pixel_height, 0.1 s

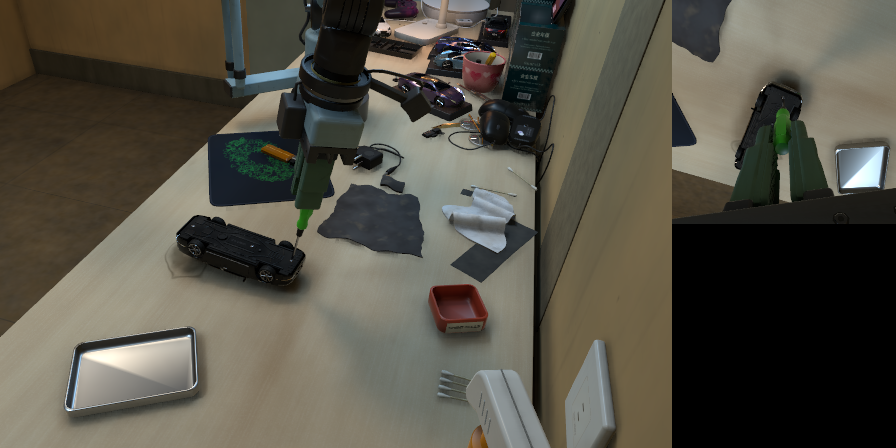R -20 337 510, -19 98 7, 23 11 -97, 14. Camera 484, 2 60 80, 100 -4 0

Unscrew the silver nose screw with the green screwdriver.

R307189148487566505493
